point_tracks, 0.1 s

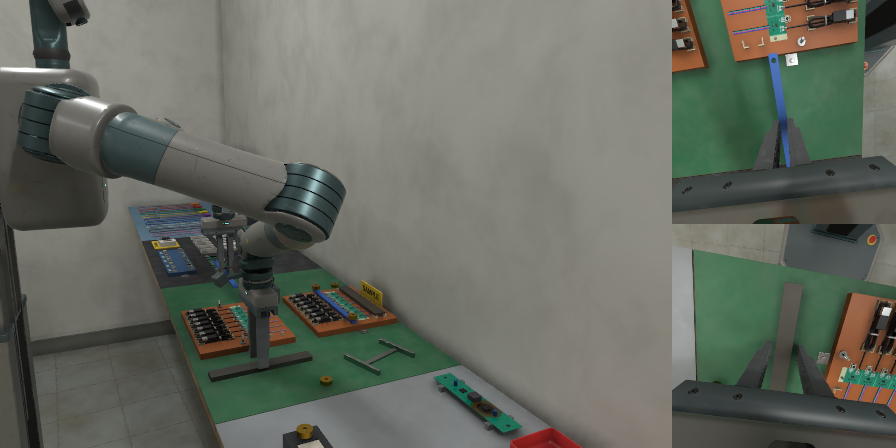R -168 291 1137, -1 98 22, -44 -20 87, 44. L -333 142 1572, -1 98 22, -91 8 -41, 13. Base. Camera 565, 1 -98 -22
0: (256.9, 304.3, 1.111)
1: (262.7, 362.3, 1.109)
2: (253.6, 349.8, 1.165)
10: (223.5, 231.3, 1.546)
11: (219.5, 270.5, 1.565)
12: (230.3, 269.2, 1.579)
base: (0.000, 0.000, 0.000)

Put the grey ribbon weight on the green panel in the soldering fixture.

0: (257.0, 308.7, 1.112)
1: (262.9, 366.6, 1.111)
2: (253.8, 354.0, 1.167)
10: (223.6, 231.3, 1.546)
11: (221.7, 270.3, 1.568)
12: (228.3, 269.5, 1.576)
